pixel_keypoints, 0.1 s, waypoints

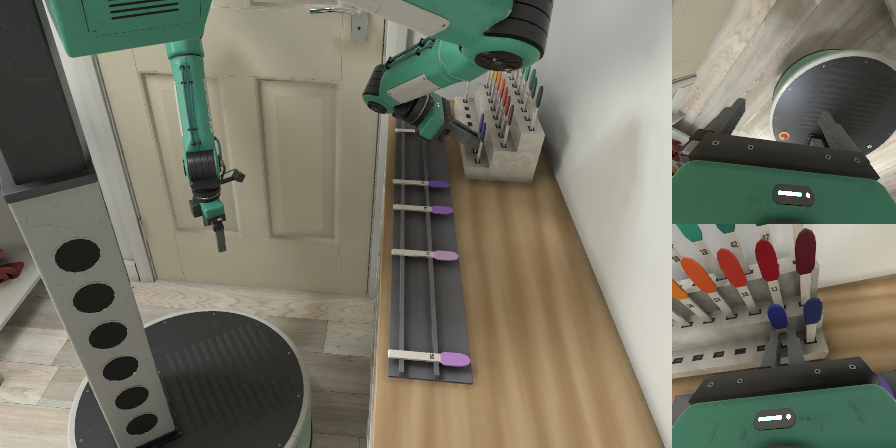R 275 -164 1052, 87 43 23, -10 62 -78, 11. L -317 25 1393, -1 78 62, 47 55 -69, 110. Camera 1412, 1 -78 -62

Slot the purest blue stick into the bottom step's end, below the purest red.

R587331500636366507638384495 L372457500386535500371493499
